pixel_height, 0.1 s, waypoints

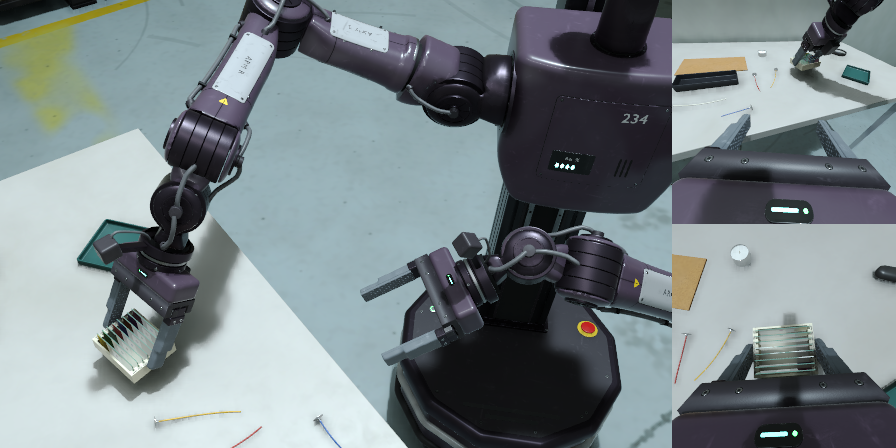R -259 777 545, -36 84 -41, -75 0 66, 85. L 70 748 552, -89 41 -21, -24 0 97, 95. Camera 826, 1 71 70, 100 -1 0

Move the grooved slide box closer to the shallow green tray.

R159339054500474499495 L380322078
